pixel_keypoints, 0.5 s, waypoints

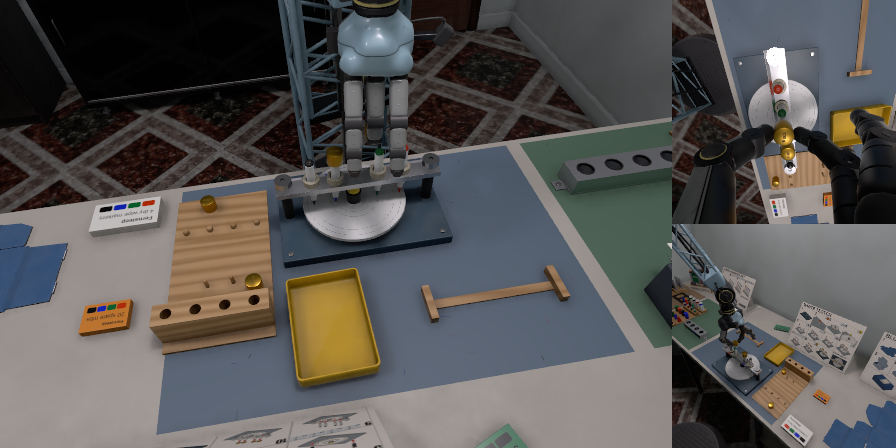R 59 -156 678, 5 67 74, -2 74 -67, 22, tips 0 -25 175, 30 95 176, 0 21 177, -30 94 176. Base. Camera 620, -6 -64 -77

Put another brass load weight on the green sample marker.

R537245507536346498536361513t500509497i500500500m500485495r500500500 B500500500
